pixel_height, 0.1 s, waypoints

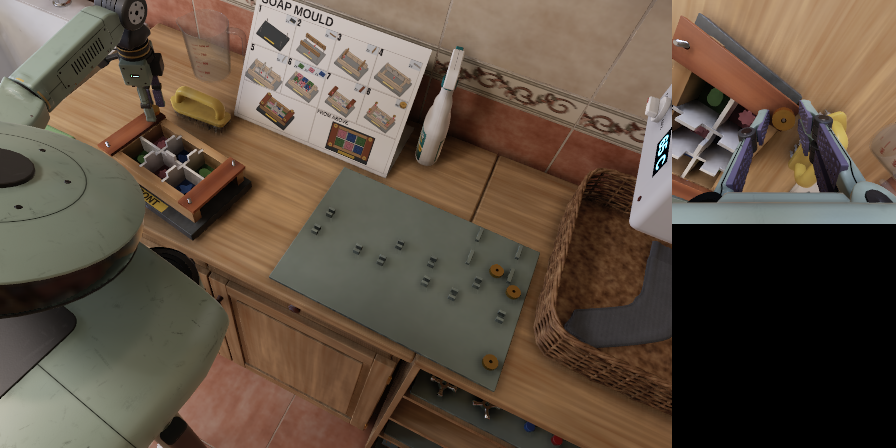R -362 814 862, 0 100 0, -5 0 100, 37. Base. Camera 911, 6 82 57, 100 -7 0

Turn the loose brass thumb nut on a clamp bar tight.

R151106097500446500463 B500500500
